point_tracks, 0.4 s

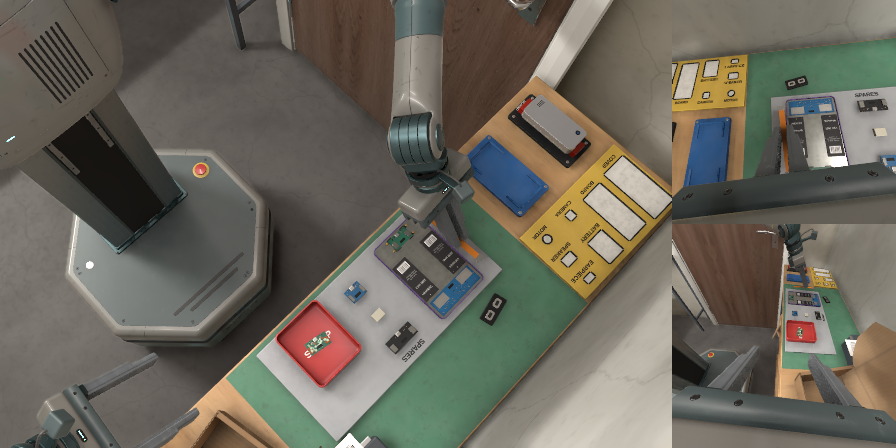R -243 240 949, 57 -26 78, 64 73 -22, 90. L 215 21 1164, 37 57 74, -66 72 -22, 11. Base. Camera 1179, 0 -29 -96
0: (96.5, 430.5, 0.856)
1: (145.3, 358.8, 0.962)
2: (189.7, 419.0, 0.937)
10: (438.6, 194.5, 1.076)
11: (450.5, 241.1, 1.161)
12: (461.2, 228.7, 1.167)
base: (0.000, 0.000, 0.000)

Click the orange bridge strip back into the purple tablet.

0: (96.2, 430.9, 0.856)
1: (145.1, 359.2, 0.962)
2: (189.5, 419.4, 0.937)
10: (411.8, 221.1, 1.082)
11: (425.9, 264.6, 1.168)
12: (433.5, 256.9, 1.172)
